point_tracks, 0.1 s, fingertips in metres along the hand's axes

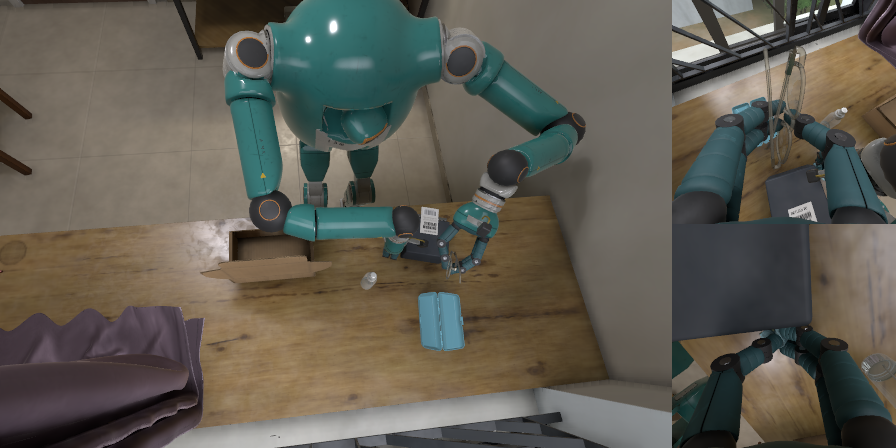R 160 68 1003, 2 31 95, -23 92 -30, 0, tips 0 -10 145, 12 3 146, -12 2 146. L 254 91 759, -37 87 34, -90 -43 11, 0, tips 0 8 145, 12 -6 146, -12 -7 146. Base. Camera 1354, 5 -33 -94
0: (395.5, 234.8, 0.889)
1: (390.1, 243.1, 1.006)
2: (388.8, 249.6, 1.000)
3 thumb: (0.000, -0.010, 0.145)
4 index: (0.012, 0.003, 0.146)
5 middle: (-0.012, 0.002, 0.146)
10: (477.0, 216.9, 0.719)
11: (445.2, 262.1, 0.760)
12: (453.6, 266.0, 0.758)
13 thumb: (0.000, 0.008, 0.145)
14 index: (0.012, -0.006, 0.146)
15 middle: (-0.012, -0.007, 0.146)
base: (0.000, 0.000, 0.000)

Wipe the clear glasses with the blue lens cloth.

0: (397.5, 232.0, 0.867)
1: (391.8, 240.8, 0.984)
2: (390.5, 247.5, 0.978)
3 thumb: (0.000, 0.010, 0.134)
4 index: (0.012, -0.013, 0.138)
5 middle: (-0.012, -0.014, 0.137)
10: (477.0, 216.9, 0.718)
11: (445.2, 262.1, 0.760)
12: (453.7, 266.0, 0.758)
13 thumb: (0.000, 0.002, 0.142)
14 index: (0.012, -0.003, 0.145)
15 middle: (-0.012, -0.001, 0.144)
